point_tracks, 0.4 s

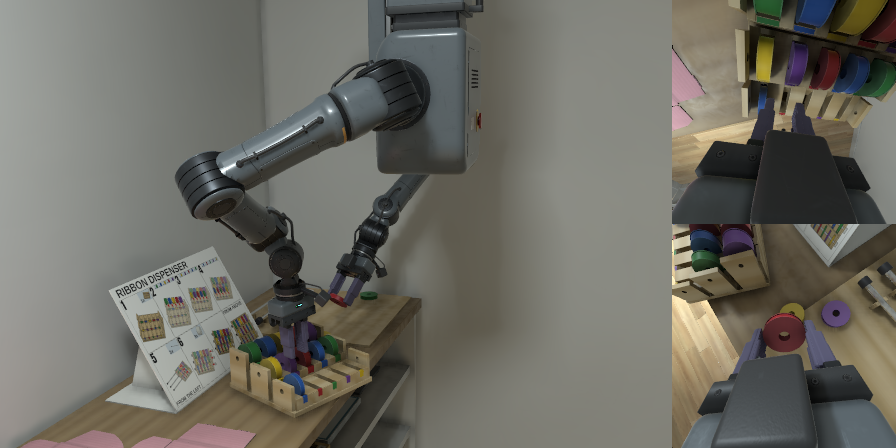R 11 201 1826, -46 84 -30, -69 -13 71, 57. L -88 274 1469, 8 97 25, 71 -23 67, 28. Base. Camera 677, -3 -98 -20
0: (358.8, 259.1, 1.862)
1: (348.9, 299.6, 1.799)
2: (329.3, 293.8, 1.854)
10: (289.6, 296.6, 1.440)
11: (302.8, 344.2, 1.485)
12: (286.6, 351.9, 1.453)
base: (0.000, 0.000, 0.000)

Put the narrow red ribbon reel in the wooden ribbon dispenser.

0: (347.7, 266.9, 1.818)
1: (330.0, 301.6, 1.740)
2: (312.7, 296.3, 1.787)
10: (287.6, 278.4, 1.513)
11: (307.0, 319.0, 1.571)
12: (291.7, 329.3, 1.541)
